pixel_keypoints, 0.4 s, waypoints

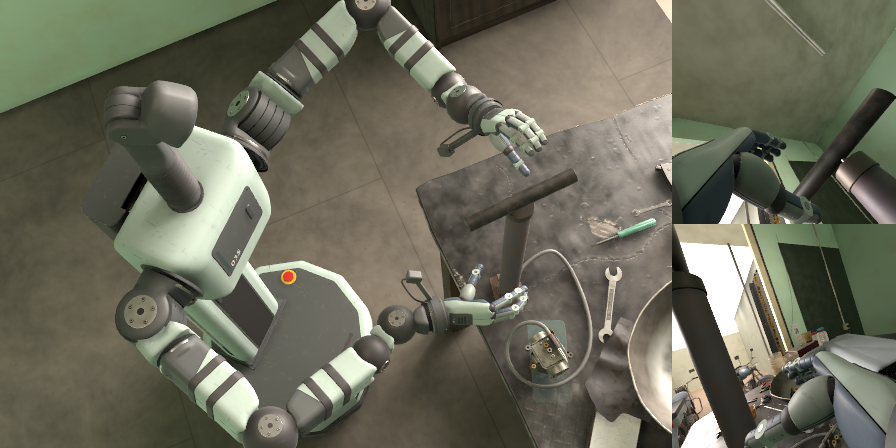R 293 102 1458, 66 -62 44, 74 42 -52, 79, tips 13 -7 104, 18 85 106, 3 85 105, -10 86 102. L 310 -104 1322, 55 77 -32, 9 33 94, 75, tips 12 5 104, 17 -83 106, 3 -83 105, -11 -84 102. Camera 2584, -15 -38 -91

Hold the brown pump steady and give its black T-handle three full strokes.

R610650519631554497675602505t500500500i500500500m500500499r500500500 L645323500685419498693386502t500500500i500500500m500500500r500500500
